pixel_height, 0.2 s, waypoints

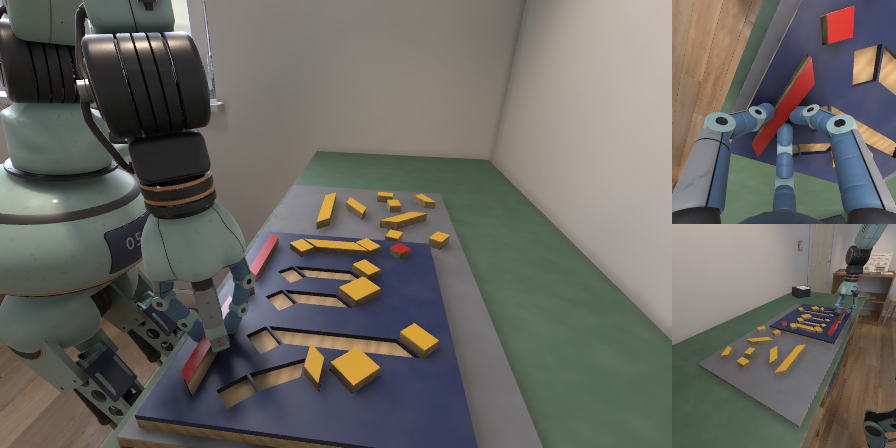R -125 274 303, 7 100 3, 99 -7 -11, 16, tips 0 -20 148, 12 8 146, -11 7 146. Base. Camera 324, 1 43 90, 100 -2 0

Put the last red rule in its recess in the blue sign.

R215330049500500503485t500506498i500496499m500496499
